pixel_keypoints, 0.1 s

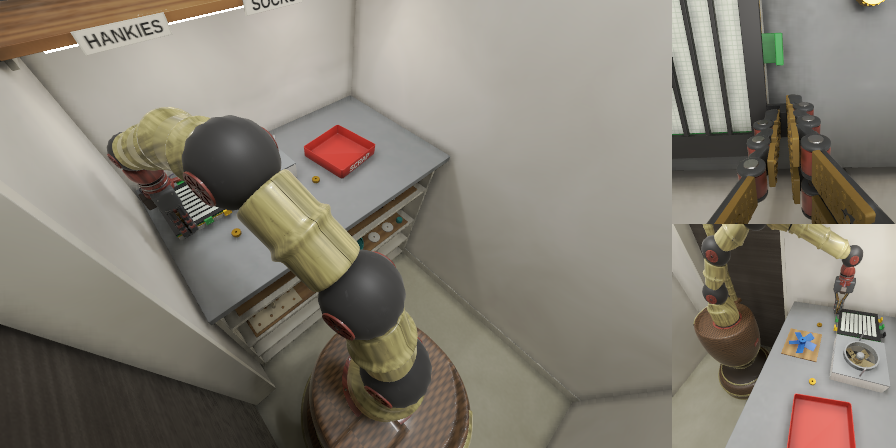R -436 8 813, 0 59 81, 66 61 -45, 5. Base. Camera 1512, 1 -60 -80

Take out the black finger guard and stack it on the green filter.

R333463500350497504355509496 B500500500
